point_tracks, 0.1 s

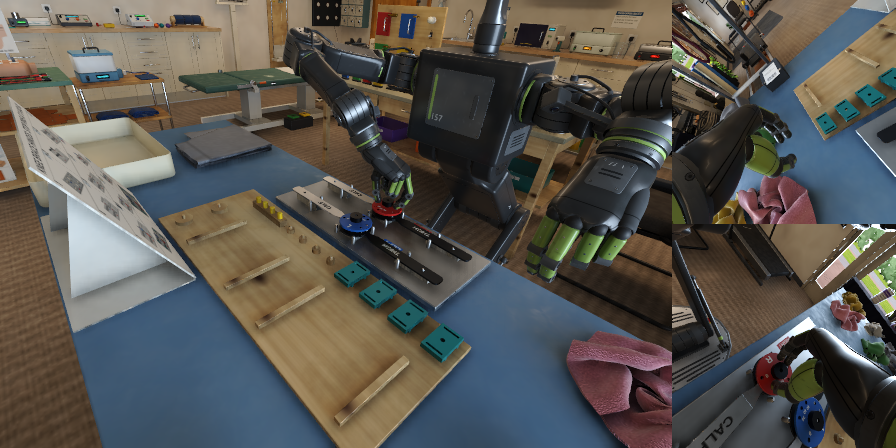R 123 -56 785, -5 83 55, 90 28 -34, 31, tips 15 23 125, 24 70 125, 7 69 125, -10 42 58, -22 41 52. L 268 48 421, -4 84 54, 75 -33 57, 25, tips 15 -27 124, 24 -67 125, 6 -67 125, -10 -40 66, -21 -39 60. Base. Camera 440, 4 -84 -55
0: (394.8, 150.3, 0.719)
1: (377.0, 196.3, 0.794)
2: (397.8, 201.8, 0.777)
3: (0.015, 0.023, 0.125)
4: (0.024, 0.070, 0.125)
5: (0.007, 0.069, 0.125)
6: (-0.010, 0.042, 0.058)
7: (-0.022, 0.041, 0.052)
10: (591.0, 173.1, 0.356)
11: (554.8, 254.0, 0.434)
12: (540.7, 268.1, 0.409)
13: (0.015, -0.027, 0.124)
14: (0.024, -0.067, 0.125)
15: (0.006, -0.067, 0.125)
16: (-0.010, -0.040, 0.066)
17: (-0.021, -0.039, 0.060)
base: (0.000, 0.000, 0.000)

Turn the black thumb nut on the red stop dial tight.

0: (394.7, 149.9, 0.718)
1: (376.2, 198.3, 0.784)
2: (398.5, 199.0, 0.786)
3: (0.015, 0.022, 0.125)
5: (0.007, 0.070, 0.125)
6: (-0.010, 0.041, 0.062)
7: (-0.021, 0.040, 0.057)
10: (590.3, 172.9, 0.356)
11: (554.3, 253.8, 0.434)
12: (540.2, 268.0, 0.409)
17: (-0.021, -0.039, 0.059)
